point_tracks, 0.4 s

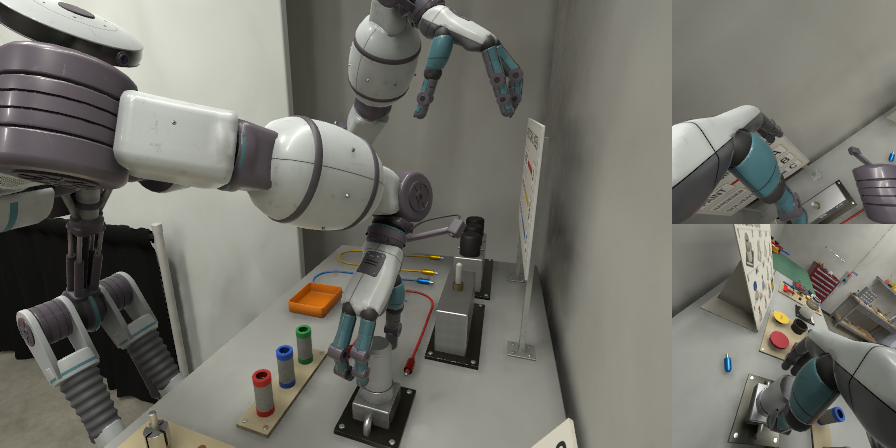R 61 201 574, 5 96 29, -61 26 -75, 75, tips 22 10 154, 30 106 155, 6 106 154. L 217 -199 638, 4 96 29, -88 -10 46, 119, tips 22 14 152, 30 -130 154, 6 -130 154. Base. Camera 1334, -4 -96 -29
0: (372.6, 282.7, 0.539)
1: (389.8, 338.4, 0.610)
2: (356.8, 370.9, 0.538)
3: (0.022, 0.010, 0.154)
4: (0.030, 0.106, 0.155)
5: (0.006, 0.106, 0.154)
10: (465.6, 29.1, 0.604)
11: (421.4, 108.4, 0.670)
12: (505.9, 104.7, 0.606)
13: (0.022, 0.014, 0.152)
14: (0.030, -0.130, 0.154)
15: (0.006, -0.130, 0.154)
base: (0.000, 0.000, 0.000)

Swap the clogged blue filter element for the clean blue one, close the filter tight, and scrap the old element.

0: (373.9, 283.0, 0.539)
1: (406.3, 352.5, 0.574)
2: (343.8, 355.5, 0.574)
3: (0.022, 0.009, 0.154)
10: (465.9, 29.4, 0.604)
11: (421.7, 108.6, 0.671)
12: (506.2, 105.0, 0.607)
